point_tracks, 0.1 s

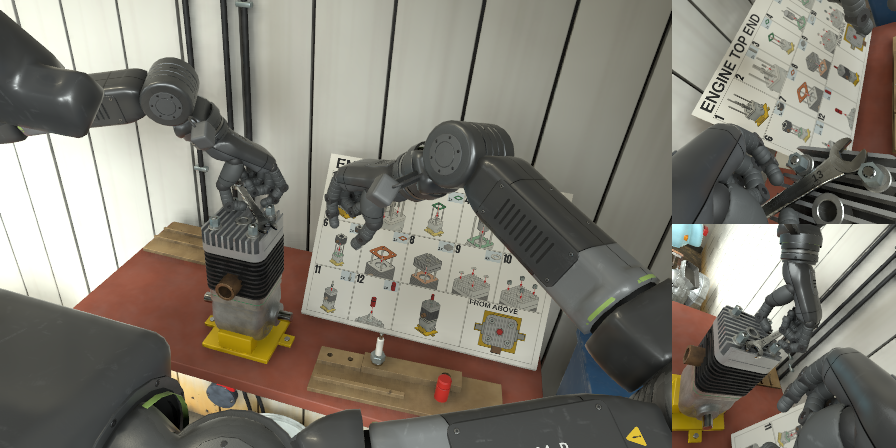R 14 8 683, -23 72 66, -64 -62 45, 17, tips 15 25 124, 16 69 125, 7 43 74, -10 41 66, -21 40 59. L -133 -23 801, -6 85 52, -90 18 -39, 11, tips 17 -29 107, 18 -65 108, 6 -43 74, -10 -40 66, -22 -39 60. Base. Camera 633, 5 -85 -52
0: (369.2, 158.8, 0.604)
1: (354.0, 237.4, 0.675)
2: (336.5, 220.7, 0.692)
3: (0.015, 0.025, 0.124)
4: (0.016, 0.069, 0.125)
5: (0.007, 0.043, 0.074)
6: (-0.010, 0.041, 0.066)
7: (-0.021, 0.040, 0.059)
10: (250.0, 138.5, 0.739)
11: (243.0, 210.6, 0.795)
12: (261.5, 207.4, 0.807)
13: (0.017, -0.029, 0.107)
14: (0.018, -0.065, 0.108)
15: (0.006, -0.043, 0.074)
16: (-0.010, -0.040, 0.066)
17: (-0.022, -0.039, 0.060)
base: (0.000, 0.000, 0.000)

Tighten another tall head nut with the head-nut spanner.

0: (369.3, 158.9, 0.604)
1: (354.0, 237.4, 0.675)
2: (336.7, 220.9, 0.692)
3: (0.015, 0.024, 0.124)
4: (0.015, 0.069, 0.125)
5: (0.006, 0.043, 0.074)
6: (-0.010, 0.041, 0.065)
10: (250.2, 139.3, 0.741)
11: (243.2, 211.1, 0.797)
12: (261.8, 207.9, 0.809)
14: (0.018, -0.066, 0.108)
15: (0.006, -0.043, 0.075)
16: (-0.009, -0.040, 0.066)
17: (-0.021, -0.039, 0.060)
